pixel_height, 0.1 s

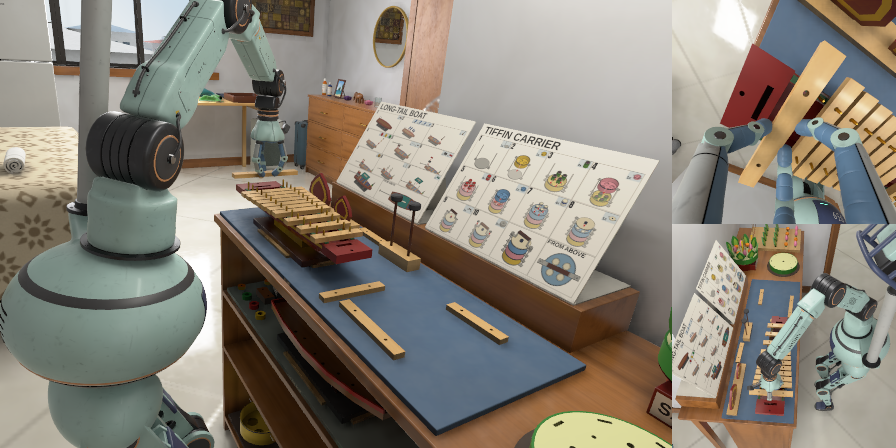R -180 347 1364, 0 100 0, 51 0 -86, 29, tips 0 -24 147, 19 12 147, -19 12 146. Base. Camera 501, 2 34 94, 100 -7 0

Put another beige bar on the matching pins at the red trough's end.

R266171151501501499485t500509496i497494498m503494498
